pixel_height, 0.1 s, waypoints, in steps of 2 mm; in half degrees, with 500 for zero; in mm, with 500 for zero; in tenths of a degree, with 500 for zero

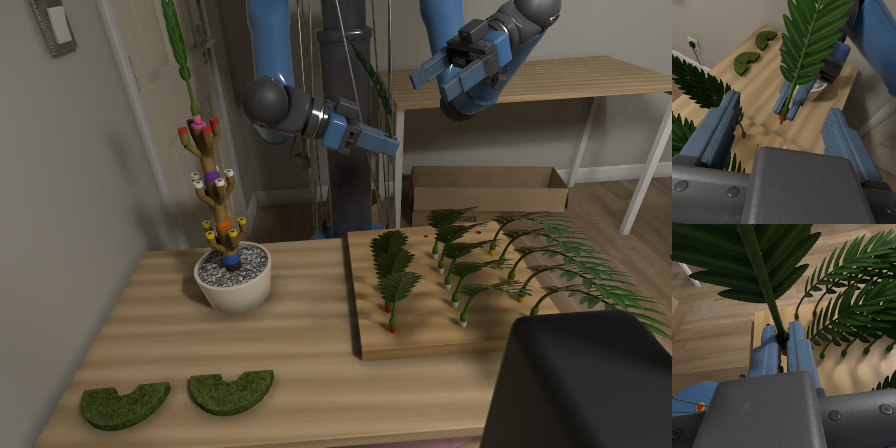R 78 277 669, 91 41 8, 9 1 -100, 10. L 151 182 688, -82 42 -38, -42 0 91, 75. Base. Camera 1264, -3 55 84, 100 6 0

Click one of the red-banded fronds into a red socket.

R353129509500517500490 L422123506501482498453 B500500500
